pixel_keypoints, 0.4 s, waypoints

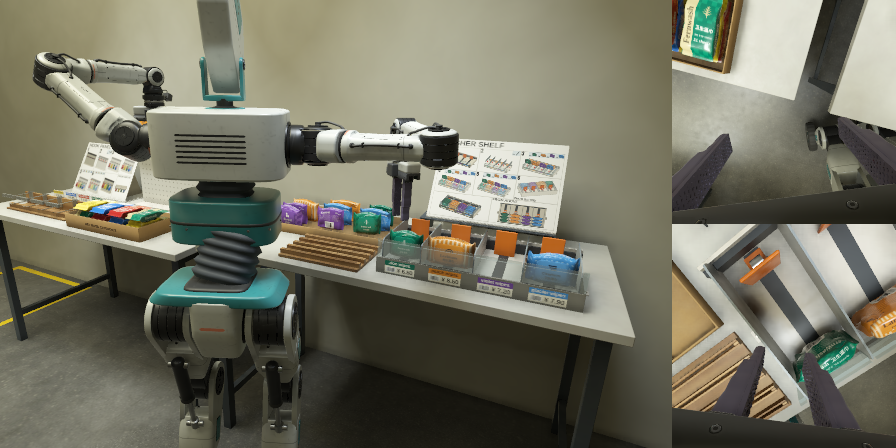R 198 -30 1354, -1 96 30, 34 28 -90, 46. L -604 -232 1511, -2 95 30, 100 3 -4, 128. Base. Camera 531, 2 -95 -30

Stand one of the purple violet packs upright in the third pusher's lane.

R537421552527472544543478558 L321344500 B500500500
